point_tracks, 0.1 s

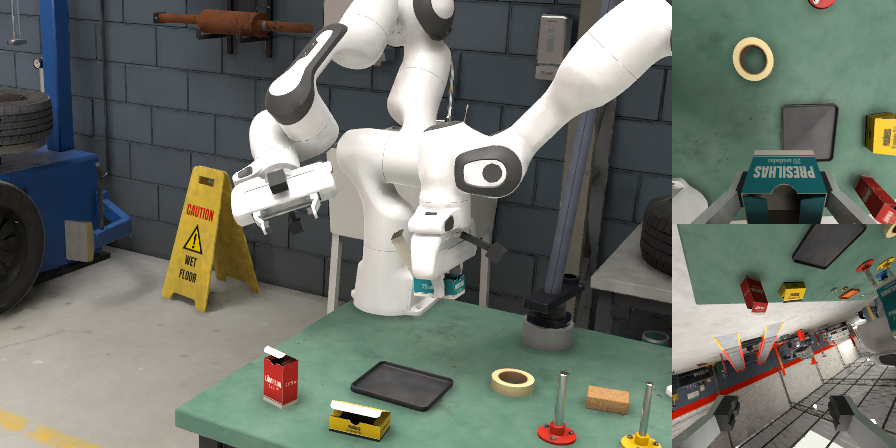R -87 -8 1663, 19 71 -68, 95 -30 -4, 75. L 196 108 1586, 5 98 20, -51 19 -84, 46. Camera 1525, 3 -96 -28
0: (278.3, 175.1, 1.744)
1: (263.8, 226.4, 1.664)
2: (312.7, 210.9, 1.661)
10: (444.4, 217.7, 1.562)
11: (438.7, 289.1, 1.558)
12: (453.7, 279.7, 1.614)

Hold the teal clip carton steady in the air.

0: (290.7, 181.9, 1.726)
1: (285.3, 218.6, 1.619)
2: (333.0, 202.8, 1.636)
10: (439.0, 193.9, 1.522)
11: (436.0, 266.7, 1.519)
12: (451.5, 259.7, 1.564)
